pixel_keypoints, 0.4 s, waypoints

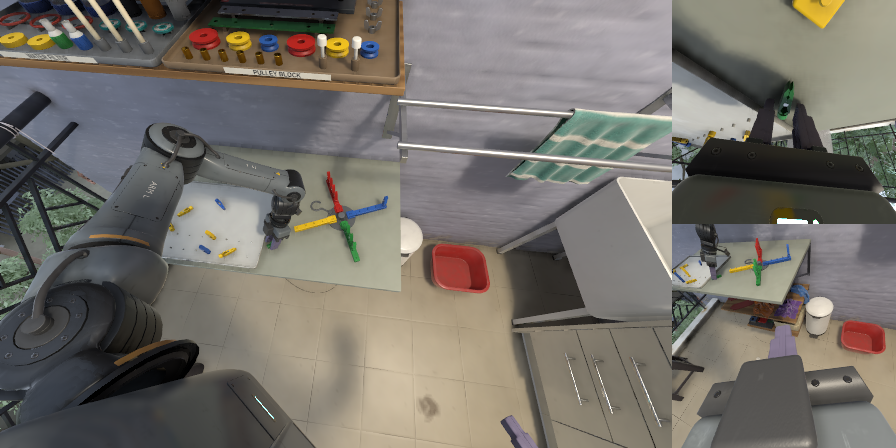R 348 400 445, -27 -57 77, 95 -27 14, 0. L -242 71 848, -38 64 66, 59 72 -36, 28. Base. Camera 807, 0 -45 -89

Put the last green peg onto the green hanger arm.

R739899499 L442496501437530507434523495 B500500500
